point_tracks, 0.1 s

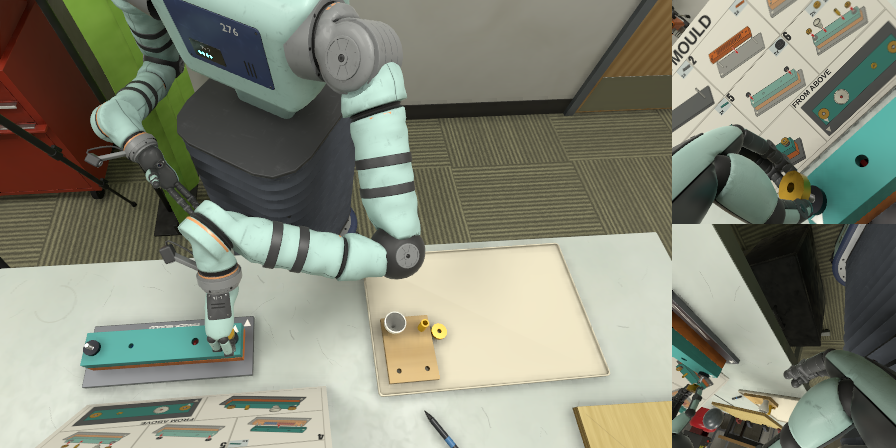R -309 -51 778, 57 57 -59, 39 45 81, 81, tips 13 -10 103, 18 89 104, 3 90 105. L -186 185 681, -5 51 86, -13 -86 50, 22, tips 13 -20 104, 18 -55 105, 3 -54 105. Base. Camera 792, 3 -50 -87
0: (155.4, 165.9, 0.849)
1: (154.7, 182.7, 0.738)
2: (191.9, 208.9, 0.819)
3: (0.013, -0.010, 0.103)
4: (0.018, 0.089, 0.104)
5: (0.003, 0.090, 0.105)
10: (209.0, 309.6, 0.577)
11: (224.7, 320.5, 0.691)
12: (224.6, 345.3, 0.670)
13: (0.013, -0.020, 0.104)
14: (0.018, -0.055, 0.105)
15: (0.003, -0.054, 0.105)
base: (0.000, 0.000, 0.000)

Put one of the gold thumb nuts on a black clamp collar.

0: (155.4, 165.9, 0.849)
1: (154.8, 182.7, 0.738)
2: (191.9, 209.0, 0.819)
10: (209.8, 310.0, 0.580)
11: (225.3, 324.9, 0.690)
12: (225.3, 341.1, 0.676)
13: (0.015, -0.031, 0.102)
14: (0.017, -0.046, 0.103)
15: (0.003, -0.052, 0.104)
